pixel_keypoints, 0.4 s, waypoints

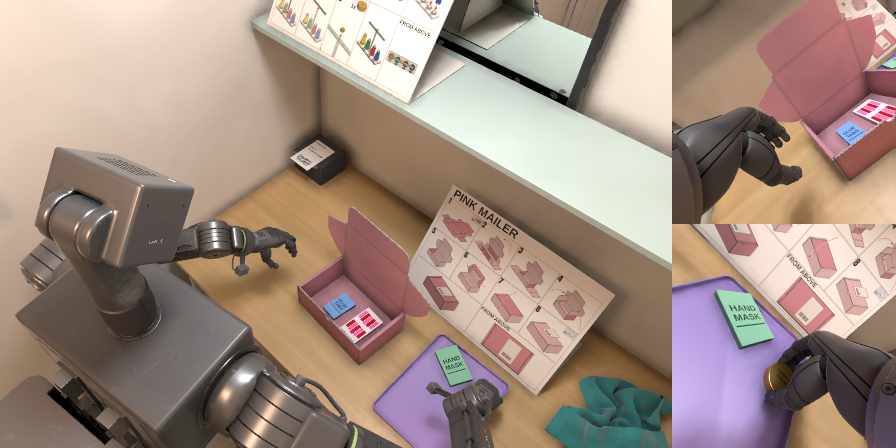R 304 398 1212, 0 64 77, 70 -55 46, 37, tips 13 14 105, 18 64 105, 3 65 105, -11 58 103, -23 60 92. L -124 83 1305, 30 58 76, -78 61 -15, 36, tips 12 -15 105, 18 -63 105, 3 -64 105, -10 -64 102, -23 -66 91. Base. Camera 2052, 0 -64 -77

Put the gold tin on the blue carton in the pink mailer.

R649706455631754461643734456t501512498i500492499m501494499r500499500l500499500 L427508500439560500455541499t500500500l499501501 B500500500
